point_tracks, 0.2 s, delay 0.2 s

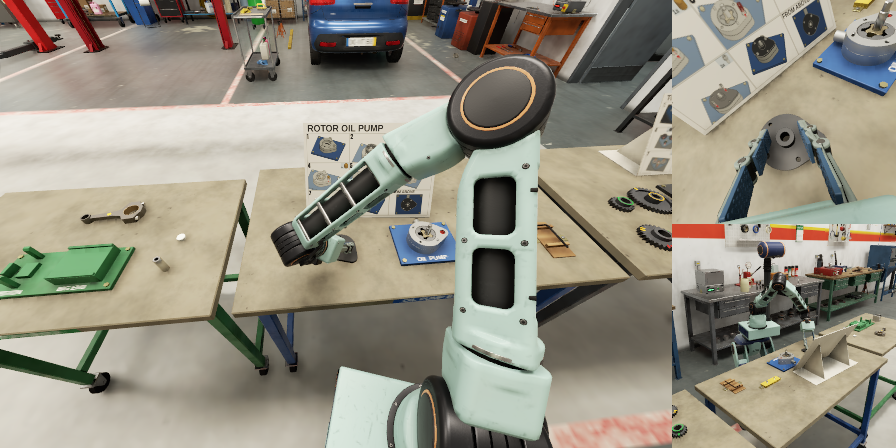R 13 55 712, 33 6 94, 86 39 -33, 48. Base. Head 12 48. Camera 601, 0 -67 -74
0: (324.3, 241.8, 0.598)
1: (329.5, 236.7, 0.723)
2: (349.4, 246.3, 0.700)
base: (0.000, 0.000, 0.000)
head: (0.208, 0.837)

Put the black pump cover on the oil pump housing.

0: (324.4, 242.1, 0.598)
1: (333.4, 238.7, 0.718)
2: (345.2, 244.4, 0.705)
head: (0.206, 0.836)
